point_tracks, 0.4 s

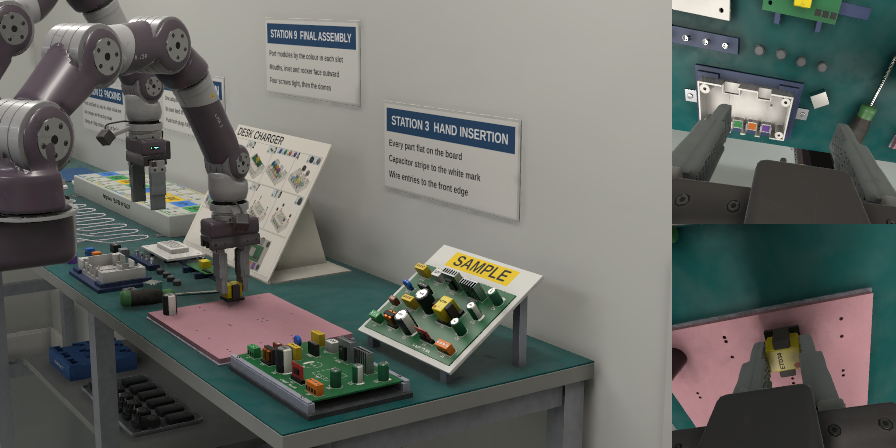R -187 109 2016, 2 98 21, 86 -12 49, 29. L -369 -48 2200, 1 98 20, 51 17 -85, 94. Base. Camera 555, -1 -98 -21
0: (228.6, 218.2, 1.991)
1: (218.5, 285.5, 2.004)
2: (243.4, 281.5, 2.028)
10: (144.2, 137.7, 2.175)
11: (157.9, 203.0, 2.152)
12: (136.7, 194.2, 2.248)
base: (0.000, 0.000, 0.000)

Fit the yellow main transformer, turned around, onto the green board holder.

0: (234.8, 196.4, 1.946)
1: (224.6, 264.2, 1.966)
2: (249.4, 262.7, 1.975)
10: (144.0, 137.6, 2.175)
11: (157.6, 202.9, 2.152)
12: (136.4, 194.1, 2.248)
